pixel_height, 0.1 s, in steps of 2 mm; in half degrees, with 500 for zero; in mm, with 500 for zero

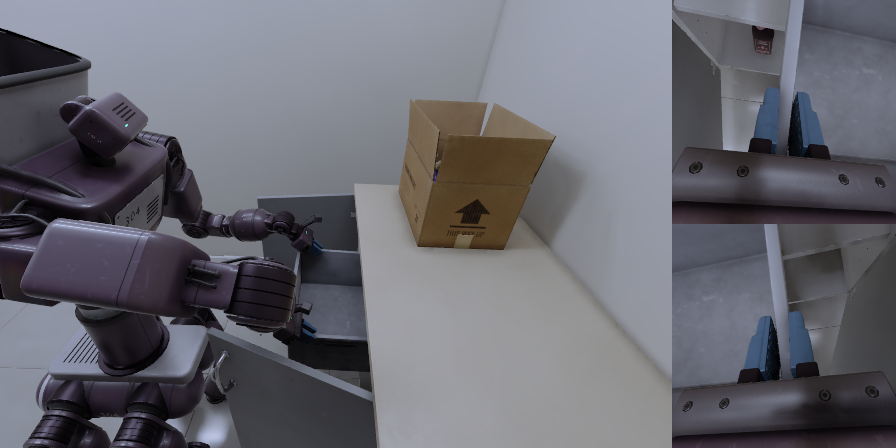R -44 749 553, 74 67 0, -1 1 -100, 13. L -40 752 940, 72 70 -1, -2 0 -100, 13. Camera 1494, 2 55 83, 100 -4 0

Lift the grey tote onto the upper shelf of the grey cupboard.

R321338368499502498488 L326251367501503496487
